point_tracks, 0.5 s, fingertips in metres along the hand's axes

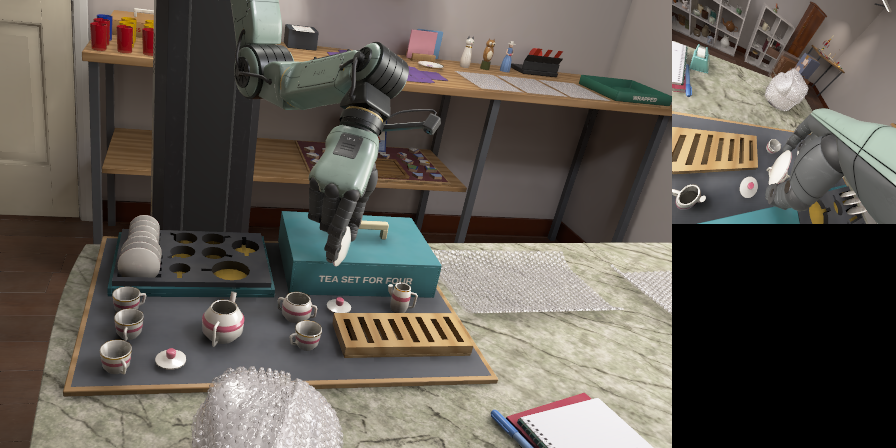R 9 25 929, -13 89 43, -36 36 -86, 36, tips 19 18 149, 19 93 150, 8 54 76, -13 51 67. Base. Camera 557, 14 -89 -43
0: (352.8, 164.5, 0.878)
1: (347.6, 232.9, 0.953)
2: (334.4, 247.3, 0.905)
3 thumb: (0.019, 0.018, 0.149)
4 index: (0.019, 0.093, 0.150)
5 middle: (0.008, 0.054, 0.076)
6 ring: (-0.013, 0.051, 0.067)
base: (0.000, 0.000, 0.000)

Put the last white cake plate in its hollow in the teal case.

0: (272.7, 149.3, 0.891)
1: (275.1, 221.2, 0.957)
2: (255.0, 227.6, 0.928)
3 thumb: (0.020, 0.030, 0.148)
4 index: (0.020, 0.083, 0.149)
5 middle: (0.008, 0.053, 0.077)
6 ring: (-0.013, 0.051, 0.068)
